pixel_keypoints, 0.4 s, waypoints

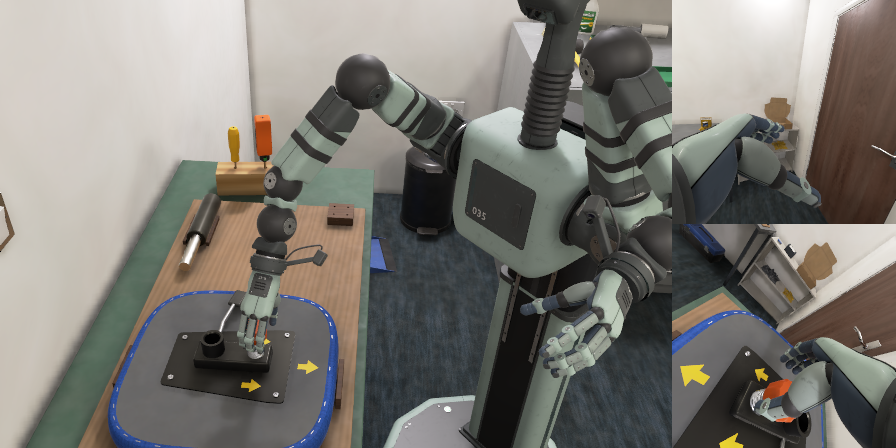R -127 198 1147, -4 82 57, -28 54 -79, 59, tips 13 3 104, 17 75 105, 3 75 105, -11 75 102. L 235 123 738, -89 41 21, 4 -37 93, 81, tips 13 10 103, 18 -89 104, 3 -89 105, -11 -90 102. Base. Camera 992, 2 -82 -58

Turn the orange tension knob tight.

R425571520434628516419667521t501502500i500500500m500500500r500501500 L802597499 B500500500
